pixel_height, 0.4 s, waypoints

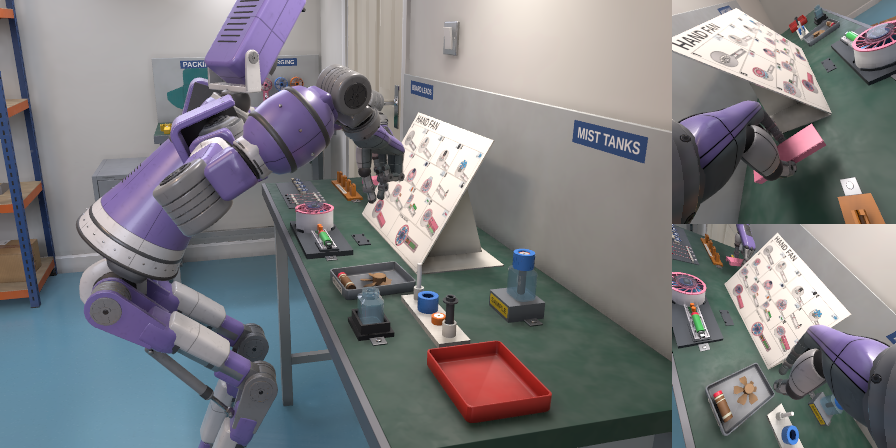R 71 292 1079, 0 100 0, 67 0 74, 2, tips 15 34 124, 16 59 125, 6 44 74, -10 40 66. L 126 400 1661, 0 100 1, -47 0 88, 17, tips 15 -25 124, 15 -69 125, 6 -44 63, -10 -43 56. Base. Camera 480, 0 31 95, 100 1 0

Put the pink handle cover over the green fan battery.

R376193188500500500501t500500500i500500500m500500500r500500500 L382176080500500501485t501488497i501513497m500500500r500500500 B499500500
